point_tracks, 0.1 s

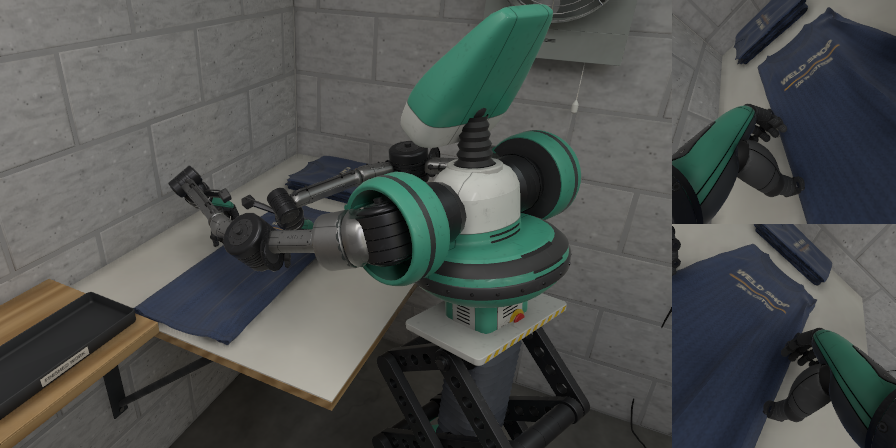R -105 77 1366, -7 86 50, 38 -44 81, 69, tips 15 5 124, 21 89 125, 4 89 125, -13 89 122, -27 89 109. L -301 30 1450, 1 89 46, -44 41 -79, 69, tips 15 -5 125, 21 -89 125, 4 -89 125, -13 -89 121, -27 -91 109. Base. Camera 1563, 1 -88 -47
0: (295.9, 212.3, 1.306)
1: (286.5, 261.6, 1.330)
2: (301.8, 244.9, 1.402)
3: (0.015, 0.005, 0.124)
4: (0.021, 0.089, 0.125)
5: (0.004, 0.089, 0.125)
6: (-0.013, 0.089, 0.122)
7: (-0.027, 0.089, 0.109)
10: (220.0, 193.9, 1.395)
11: (214.8, 241.2, 1.415)
12: (234.7, 227.2, 1.486)
13: (0.015, -0.005, 0.125)
14: (0.021, -0.089, 0.125)
15: (0.004, -0.089, 0.125)
16: (-0.013, -0.089, 0.121)
17: (-0.027, -0.091, 0.109)
base: (0.000, 0.000, 0.000)

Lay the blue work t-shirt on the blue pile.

0: (295.8, 213.7, 1.308)
1: (286.4, 263.0, 1.332)
2: (301.7, 246.1, 1.404)
7: (-0.027, 0.091, 0.109)
10: (219.9, 195.3, 1.396)
11: (214.9, 242.6, 1.416)
12: (234.8, 228.3, 1.486)
15: (0.004, -0.090, 0.125)
